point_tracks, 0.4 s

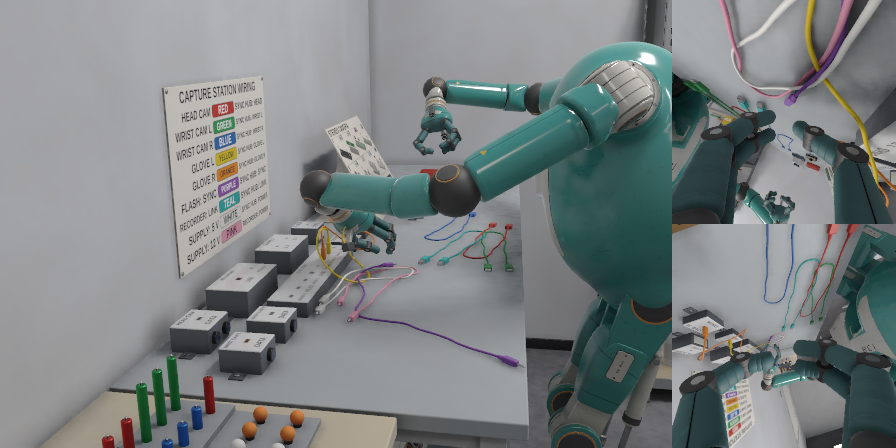R 273 -194 1904, -6 83 -56, 91 -19 -38, 19, tips 0 -18 129, 12 17 131, -12 17 131. L 100 50 1559, 59 52 62, -80 23 56, 18, tips 0 18 145, 12 -17 146, -12 -17 147. Base. Camera 1275, -3 -97 -24
0: (435.2, 118.1, 1.972)
1: (429.4, 152.8, 1.912)
2: (443.1, 149.5, 1.897)
3: (0.000, -0.018, 0.129)
4: (0.012, 0.017, 0.131)
5: (-0.012, 0.017, 0.131)
10: (349.3, 217.2, 1.484)
11: (373.3, 247.5, 1.570)
12: (387.7, 243.8, 1.549)
13: (0.000, 0.018, 0.145)
14: (0.012, -0.017, 0.146)
15: (-0.012, -0.017, 0.147)
base: (0.000, 0.000, 0.000)

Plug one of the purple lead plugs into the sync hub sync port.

0: (435.3, 118.2, 1.972)
1: (429.5, 152.9, 1.912)
2: (443.2, 149.6, 1.897)
10: (350.7, 223.0, 1.488)
11: (373.8, 252.5, 1.575)
12: (388.3, 248.9, 1.554)
15: (-0.012, -0.016, 0.146)
